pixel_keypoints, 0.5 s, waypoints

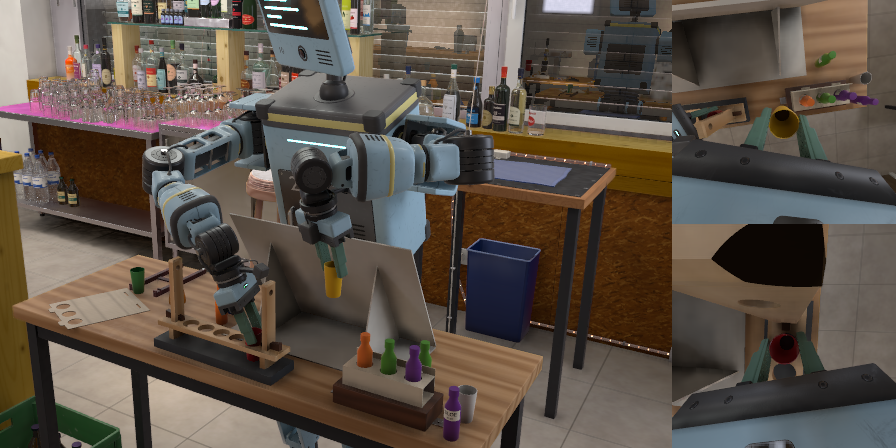R -172 232 1587, 35 92 18, -28 29 -91, 36. L -4 84 1450, 20 87 46, 63 24 -74, 36. Base. Camera 791, 1 -95 -31

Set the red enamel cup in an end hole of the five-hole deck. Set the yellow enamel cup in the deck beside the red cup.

R397589501420661491416667512 L484482500500565509494561491 B500500500
